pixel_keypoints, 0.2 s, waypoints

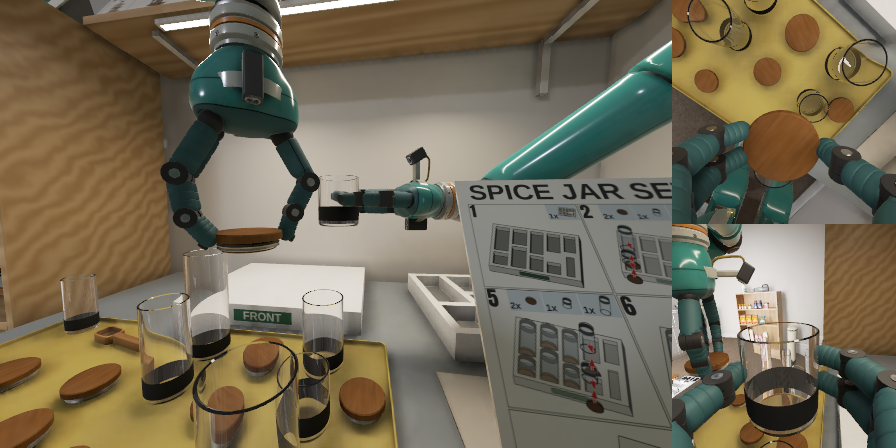R 12 -36 338, -99 0 -14, -14 -7 99, 52, tips 0 -37 145, 12 32 146, -12 31 147. L -80 3 211, -1 100 7, 90 -2 44, 51, tips 0 34 145, 12 -34 146, -12 -35 146. Base. Camera 236, 0 -100 -8

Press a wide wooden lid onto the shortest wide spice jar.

R581464500510462524504464480t500540485i500465488m500465488 L439240576467429555411423594t500461483i500533490m500534489 B500500500
